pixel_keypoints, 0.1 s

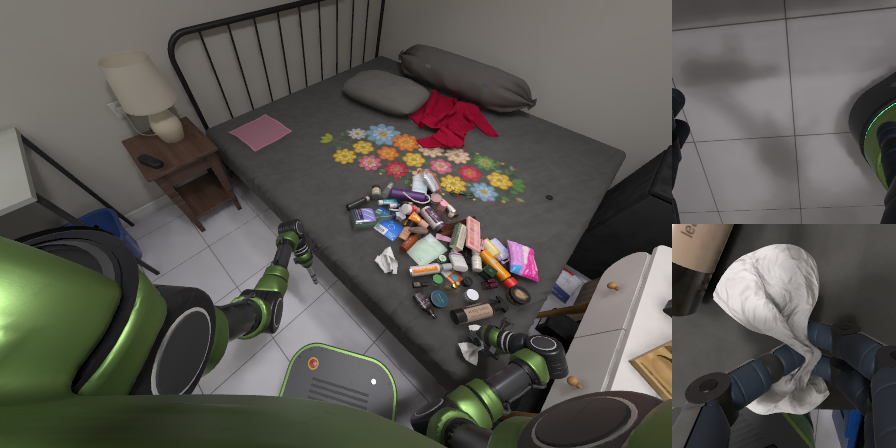R 485 410 801, 4 52 85, 75 55 -37, 0, tips 0 7 139, 12 19 145, -12 19 145. L -128 192 1027, 1 53 85, 53 71 -45, 126, tips 0 75 145, 12 -74 147, -12 -74 147. Base. Camera 947, 0 -57 -82

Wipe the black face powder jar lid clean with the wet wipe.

R651671541631676532636682532t500519486i500481493m500479491 L467547500 B500500500
